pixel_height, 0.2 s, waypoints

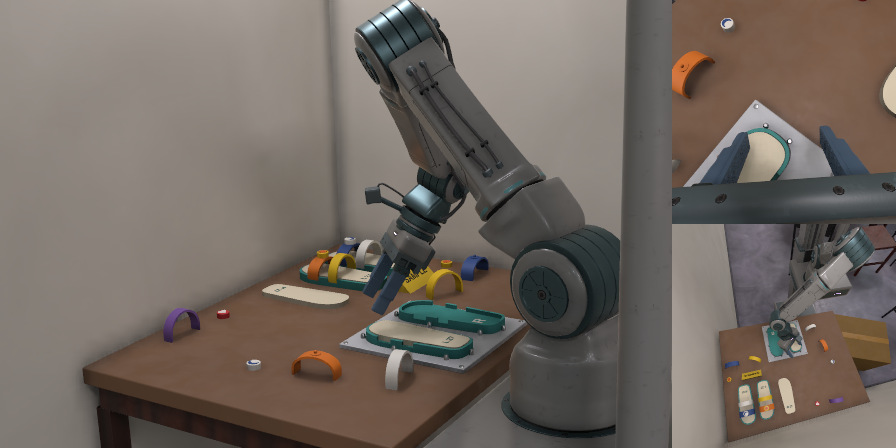R 36 600 1678, -52 85 -8, -14 0 99, 74. Base. Camera 665, -1 27 96, 100 5 0

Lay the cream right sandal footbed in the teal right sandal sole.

R371295065501481496500 B500500500
